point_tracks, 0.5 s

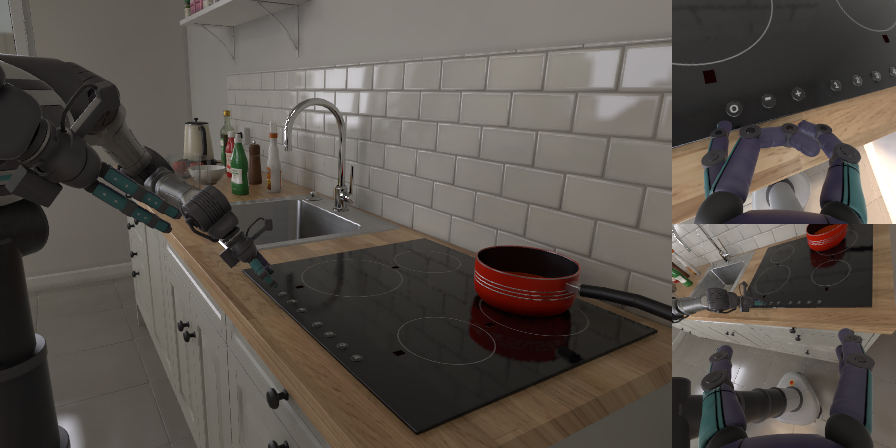R -186 -28 450, 40 33 86, 72 46 -51, 83, tips 0 -50 96, 8 49 97, -8 49 97. L -110 102 849, 63 75 19, 16 11 -98, 23, tips 0 17 92, 8 14 64, -8 -49 97. Camera 1286, 1 -96 -26
0: (12.4, 129.6, 0.347)
1: (110.0, 171.4, 0.476)
2: (166.7, 218.6, 0.423)
3: (0.000, -0.050, 0.096)
4: (0.008, 0.049, 0.097)
5: (-0.008, 0.049, 0.097)
10: (226.7, 230.1, 0.826)
11: (273.1, 283.7, 0.828)
12: (272.2, 278.1, 0.870)
13: (0.000, 0.017, 0.092)
14: (0.008, 0.014, 0.064)
15: (-0.008, -0.049, 0.097)

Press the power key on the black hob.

0: (12.0, 129.3, 0.347)
1: (109.8, 171.1, 0.476)
2: (166.4, 218.3, 0.423)
10: (230.3, 231.6, 0.834)
11: (274.9, 285.8, 0.831)
12: (275.5, 280.1, 0.873)
13: (0.000, 0.016, 0.092)
14: (0.008, 0.014, 0.065)
